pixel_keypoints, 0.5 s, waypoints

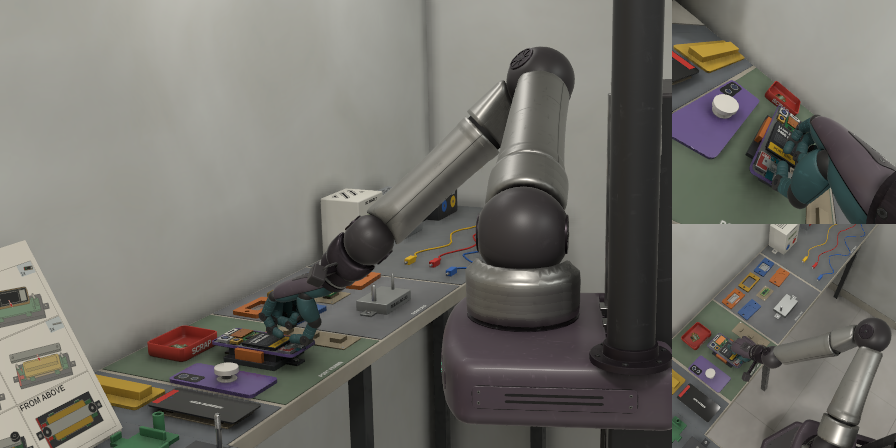R -79 193 1774, -12 94 32, -86 -26 44, 3, tips 18 34 107, 18 62 108, 6 43 74, -10 40 66, -21 39 59. Camera 638, -4 -97 -24

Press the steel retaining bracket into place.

R457569500467678494451673496t499494503i500500500m500500500r500500500l500500500
